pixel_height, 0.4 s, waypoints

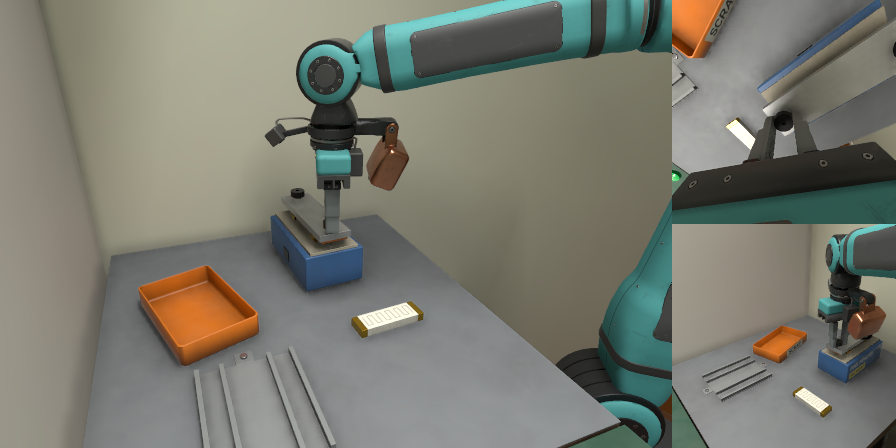R -6 288 642, 0 100 0, -6 0 100, 24. Camera 402, 0 42 91, 100 0 0

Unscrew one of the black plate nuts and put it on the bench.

R336218125500500500492
